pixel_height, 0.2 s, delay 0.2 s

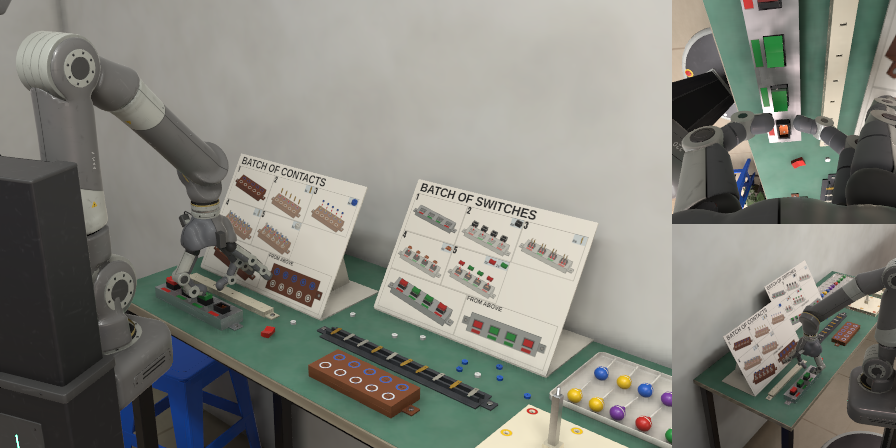R -275 701 1488, 0 100 1, 79 0 62, 23, tips 0 -24 158, 30 117 163, 0 22 160, -30 124 157. Base. Camera 760, 0 35 94, 100 1 0

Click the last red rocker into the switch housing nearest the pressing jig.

R237298061500572499501t500500500i500508493m500500500r500500500
